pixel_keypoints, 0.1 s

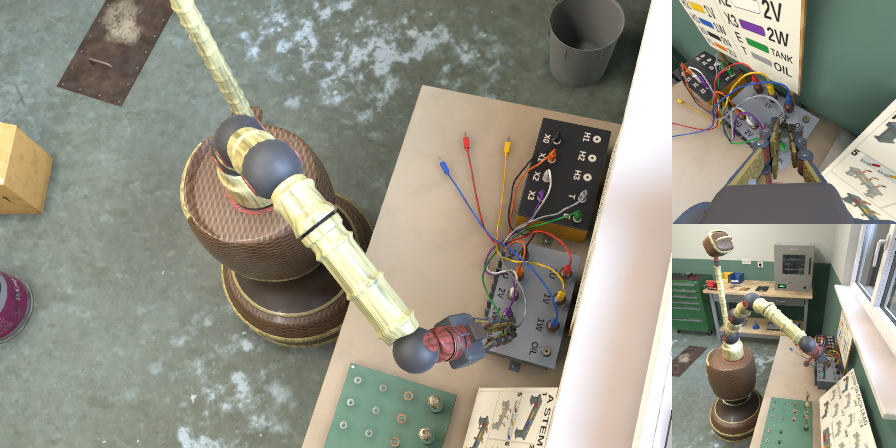R 340 214 1575, 72 -3 69, 37 87 -34, 12. Camera 1788, -17 -36 -92

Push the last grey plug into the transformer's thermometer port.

R639677516686663497689678499
